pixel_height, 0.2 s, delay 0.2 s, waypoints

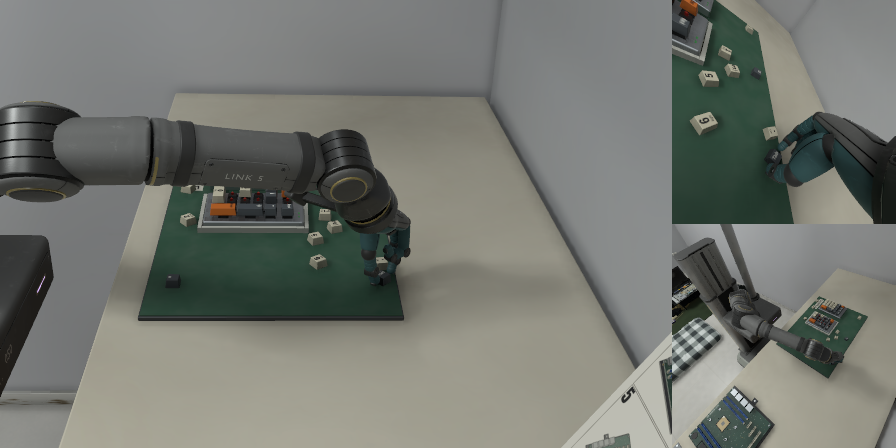R 78 584 941, 0 100 0, 65 0 76, 12, tips 12 22 104, 13 57 105, 5 36 62. Base. Camera 607, 1 48 88, 100 -3 0

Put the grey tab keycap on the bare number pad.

R382271022500500499494t501504500i500495500m500500500 B500500500
